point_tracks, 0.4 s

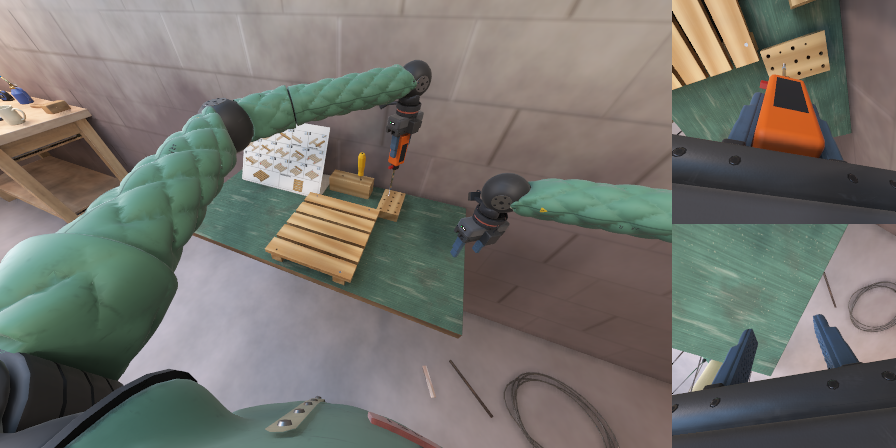R 377 76 649, 0 70 72, 98 -16 15, 61. L 211 -245 756, 0 69 72, 80 -43 41, 42. Base. Head 11 45. Camera 648, -1 -70 -72
0: (484.7, 219.9, 0.563)
1: (452.3, 251.5, 0.643)
2: (477.3, 246.7, 0.655)
10: (405.7, 113.1, 0.669)
11: (403.9, 147.5, 0.768)
12: (391.3, 153.0, 0.743)
base: (0.000, 0.000, 0.000)
head: (0.184, 0.790)

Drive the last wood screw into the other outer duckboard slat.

10: (377.4, 120.3, 0.632)
11: (378.1, 156.2, 0.729)
12: (366.3, 161.2, 0.707)
head: (0.183, 0.790)
